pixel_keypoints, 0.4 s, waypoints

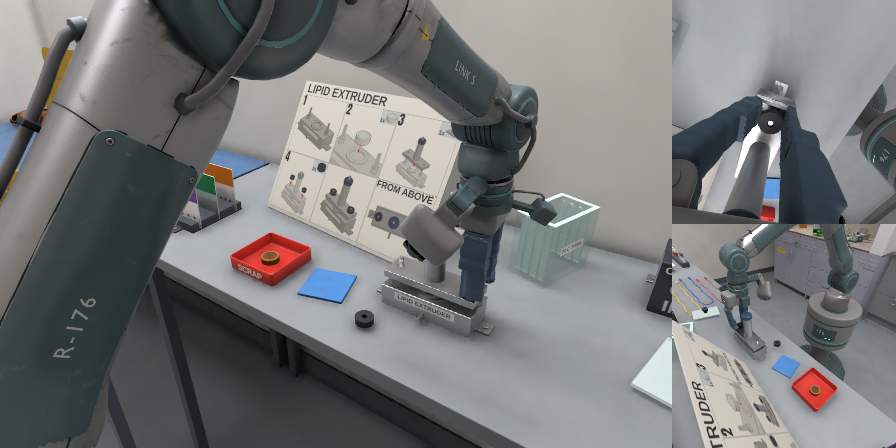R 194 92 653, 4 88 47, -56 41 -72, 28. Camera 473, -4 -88 -47

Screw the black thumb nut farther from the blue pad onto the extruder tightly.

R633480513638590486611592540
